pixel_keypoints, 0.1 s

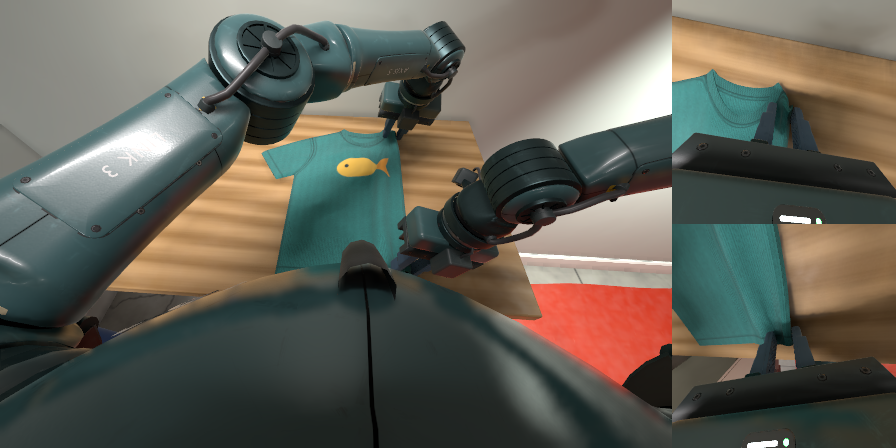R 112 68 398, -30 51 81, 95 22 21, 23. L 134 -213 584, -10 23 97, 99 14 7, 22. Base. Head 5 56. Camera 1172, 0 -56 -83

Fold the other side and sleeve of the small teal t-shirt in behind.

R619507493559561503587567497 L575307500569365498548363503 B500500500 E500499
